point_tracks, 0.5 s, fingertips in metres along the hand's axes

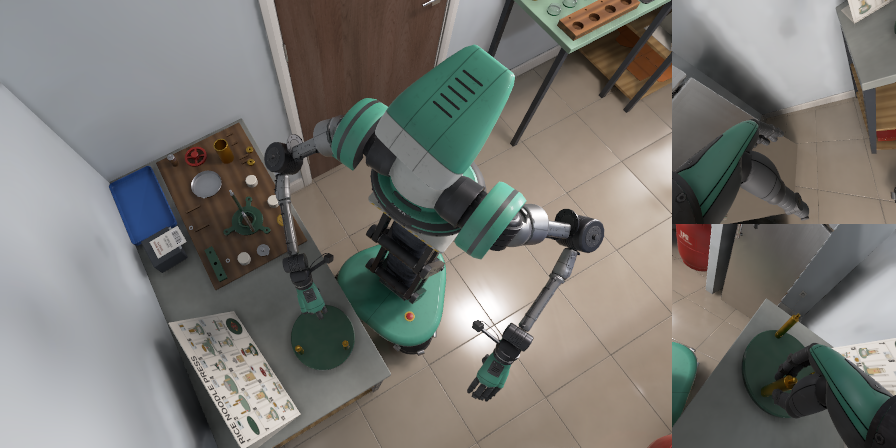R -58 274 1544, 5 37 93, 39 85 -36, 12, tips 17 36 124, 24 62 125, 6 64 125, -9 40 59, -21 40 53. L 437 457 1401, 6 38 92, 51 -81 30, 96, tips 15 12 123, 21 -106 124, 4 -106 125, -13 -107 122, -28 -104 102. Base. Camera 1609, -5 -39 -92
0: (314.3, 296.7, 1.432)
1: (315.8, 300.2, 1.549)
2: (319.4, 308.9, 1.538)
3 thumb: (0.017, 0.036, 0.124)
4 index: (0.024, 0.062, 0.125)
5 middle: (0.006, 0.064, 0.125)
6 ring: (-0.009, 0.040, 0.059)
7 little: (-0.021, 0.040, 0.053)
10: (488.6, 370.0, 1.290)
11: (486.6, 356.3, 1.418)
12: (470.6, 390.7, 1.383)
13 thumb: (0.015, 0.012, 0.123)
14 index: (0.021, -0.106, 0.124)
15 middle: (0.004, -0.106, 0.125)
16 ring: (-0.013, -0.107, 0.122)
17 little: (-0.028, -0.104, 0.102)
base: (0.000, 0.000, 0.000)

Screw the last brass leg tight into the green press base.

0: (314.5, 297.6, 1.433)
1: (319.2, 303.1, 1.547)
2: (316.1, 308.2, 1.541)
3 thumb: (0.015, 0.047, 0.120)
4 index: (0.023, 0.055, 0.123)
5 middle: (0.006, 0.058, 0.123)
6 ring: (-0.010, 0.041, 0.057)
7 little: (-0.021, 0.040, 0.052)
10: (488.2, 370.3, 1.290)
11: (486.3, 356.5, 1.418)
12: (470.3, 391.0, 1.383)
